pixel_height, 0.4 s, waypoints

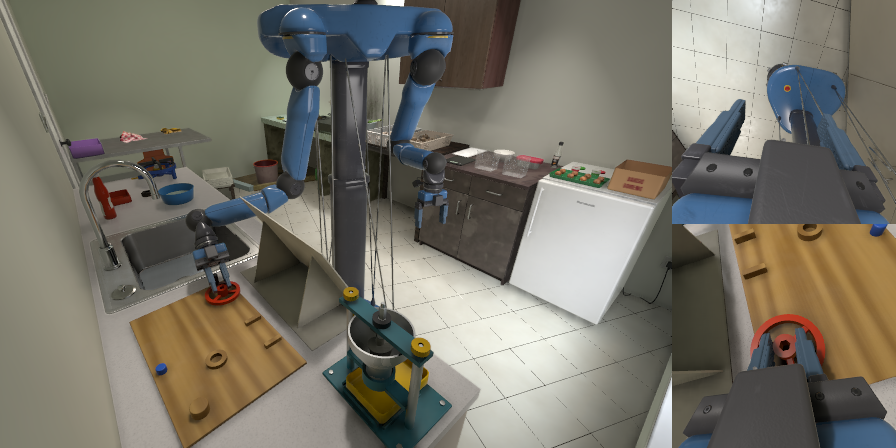R -348 591 749, 41 65 -65, -85 0 -53, 30. L 348 557 1074, 3 99 -10, -95 0 -30, 94. Base. Camera 634, -1 46 89, 100 2 0

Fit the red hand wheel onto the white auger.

R224242193498506499494 L430221077 B500500500
